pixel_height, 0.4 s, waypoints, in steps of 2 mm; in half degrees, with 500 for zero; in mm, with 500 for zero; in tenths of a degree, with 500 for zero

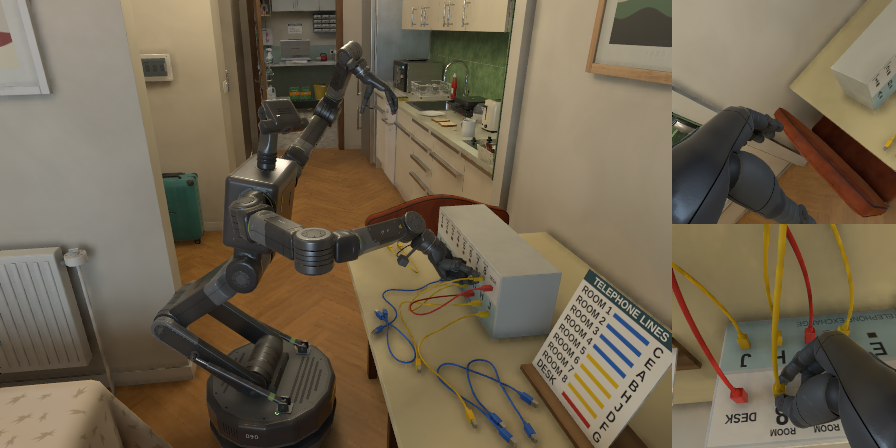R 362 630 1059, 86 9 -50, 12 92 37, 0, tips 9 39 123, 16 57 125, 7 45 63, -10 43 56, -22 42 51. L 148 290 1682, 0 100 0, -99 0 15, 96, tips 15 12 123, 21 -106 124, 4 -106 125, -13 -107 122, -28 -104 102. Base. Camera 1557, -1 40 92, 100 2 0

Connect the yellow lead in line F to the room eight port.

R478275465499498503500t512538479i508463478r501500500l501499501 L377110633 B499500500
